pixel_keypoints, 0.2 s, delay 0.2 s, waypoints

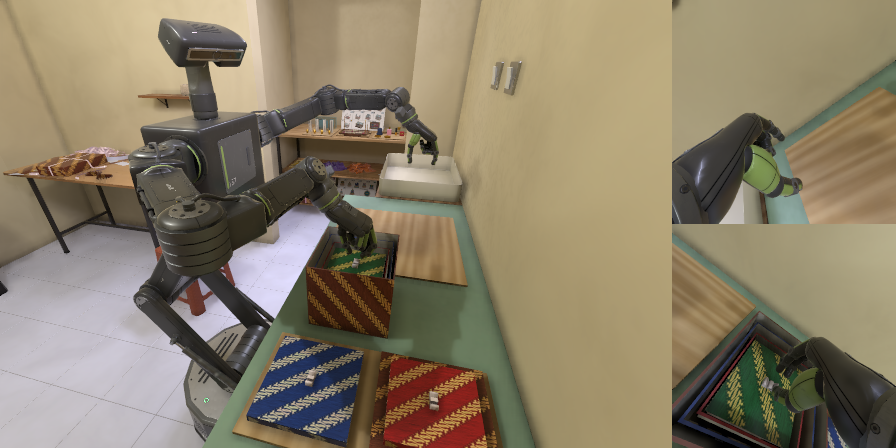R 50 65 742, 3 87 49, 97 9 -22, 20, tips 15 30 124, 23 65 126, 6 65 125, -9 40 60, -21 37 55. L 302 -223 1057, 0 88 47, -97 -11 22, 43, tips 15 -7 125, 15 -86 126, 6 -44 75, -10 -40 66, -21 -39 60. Base. Camera 581, 0 -88 -47

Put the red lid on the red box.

R525438424516508431533511430t500501500i500500500m500500500r500500503l500501503 L589351500576403499592405502t501500500i500499500m500500500r500500500l500500500 B500500500
